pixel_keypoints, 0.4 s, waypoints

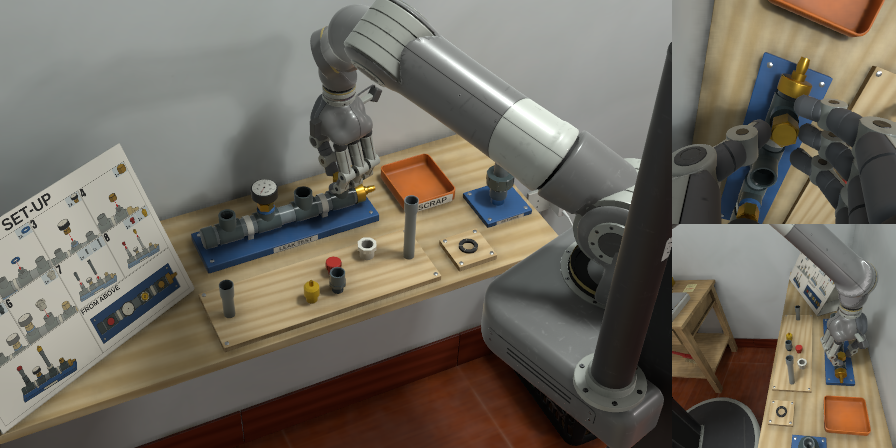R 8 -97 2004, 1 73 68, 65 51 -56, 26, tips 0 -25 176, 30 18 177, 0 24 178, -30 18 177. Base. Camera 1395, -1 -73 -68

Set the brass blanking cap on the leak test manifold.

R502351502488421498517429505t500493500i500509501m500503500r500509501 B500500500
